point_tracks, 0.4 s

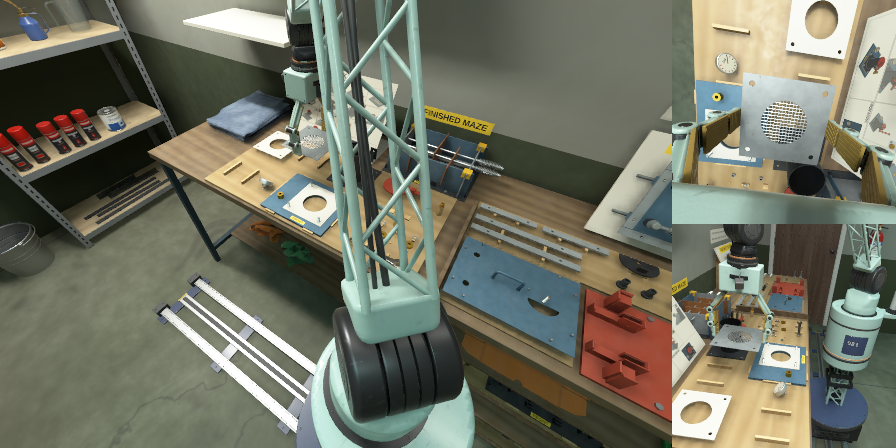R -83 -291 970, 0 65 76, 55 -63 54, 155. Base. Camera 678, 0 -67 -74
0: (308.8, 106.4, 0.879)
1: (295.4, 152.1, 0.923)
2: (325.4, 128.4, 1.018)
base: (0.000, 0.000, 0.000)

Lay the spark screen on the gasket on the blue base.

0: (308.9, 126.6, 0.804)
1: (295.0, 175.0, 0.846)
2: (326.5, 148.8, 0.941)
